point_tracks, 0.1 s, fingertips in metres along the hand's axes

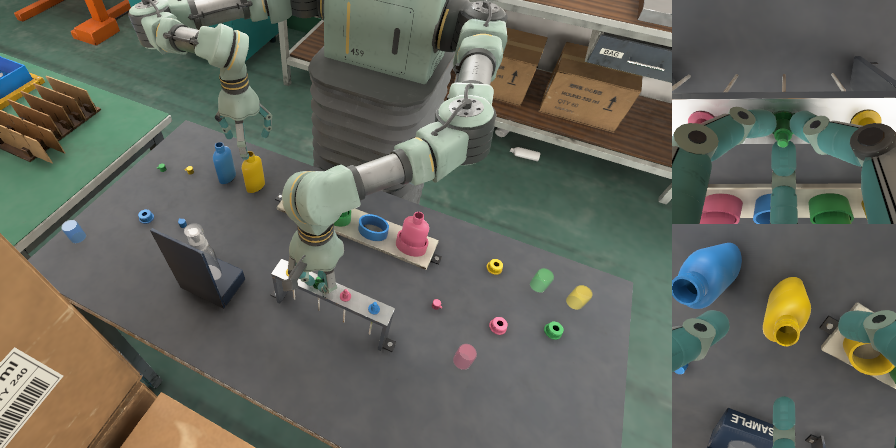R -219 -204 1047, -1 62 79, 90 35 -26, 82, tips 0 -49 147, 42 25 146, -42 25 146. L -35 107 834, -1 62 78, -100 4 -4, 13, tips 0 14 147, 13 -7 147, -13 -8 147. Base. Camera 861, 1 -62 -79
0: (236.9, 97.4, 0.953)
1: (227.6, 133.0, 1.061)
2: (263.2, 145.5, 1.034)
3 thumb: (0.000, -0.049, 0.147)
4 index: (0.042, 0.025, 0.146)
5 middle: (-0.042, 0.025, 0.146)
10: (315.3, 242.2, 0.740)
11: (308.5, 278.8, 0.833)
12: (325.6, 278.0, 0.834)
13 thumb: (0.000, 0.014, 0.147)
14 index: (0.013, -0.007, 0.147)
15 middle: (-0.013, -0.008, 0.147)
base: (0.000, 0.000, 0.000)

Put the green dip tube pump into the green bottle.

0: (236.9, 97.5, 0.953)
1: (227.5, 133.0, 1.061)
2: (263.2, 145.6, 1.034)
4 index: (0.042, 0.024, 0.146)
5 middle: (-0.042, 0.024, 0.146)
10: (315.3, 241.9, 0.739)
11: (311.8, 278.4, 0.833)
12: (322.2, 278.0, 0.834)
13 thumb: (0.000, 0.008, 0.144)
14 index: (0.005, -0.003, 0.143)
15 middle: (-0.005, -0.003, 0.143)
